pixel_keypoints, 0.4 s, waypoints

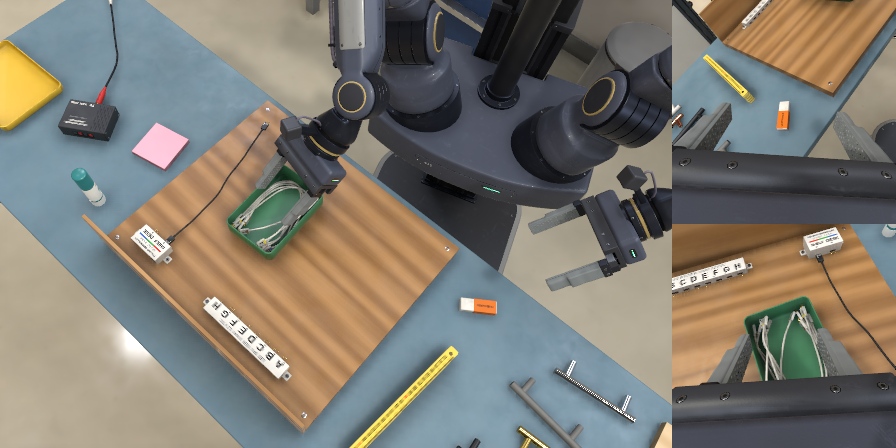R -97 -39 884, -60 65 46, -57 -75 32, 70. L 319 44 820, -82 39 41, 5 -67 74, 110. Camera 870, 4 -42 -91

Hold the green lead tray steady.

R476413522439497535430473515 L790496500698499500719590500
